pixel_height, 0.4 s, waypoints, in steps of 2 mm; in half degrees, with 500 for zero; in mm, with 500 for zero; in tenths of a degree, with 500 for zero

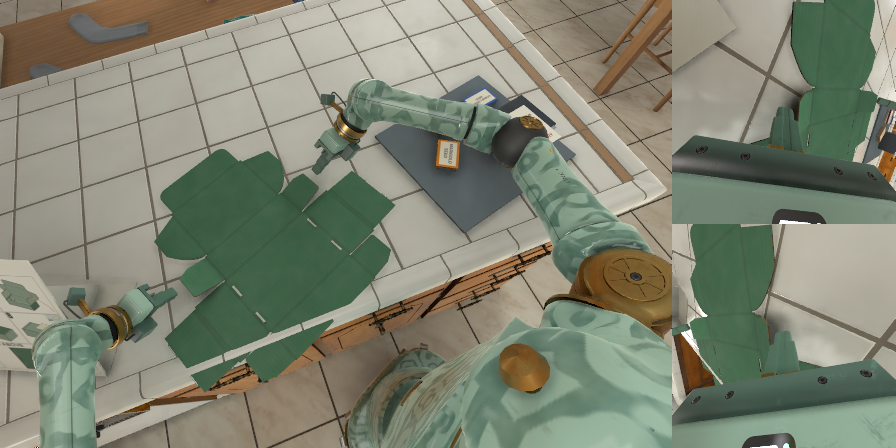R -78 687 468, -57 79 -21, 48 53 70, 0. L -379 686 168, 23 79 57, 71 -54 46, 0. Base. Camera 1648, -5 91 42, 100 5 0

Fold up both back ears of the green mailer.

R318172471500500500500 L172296471500500500500 B500500500
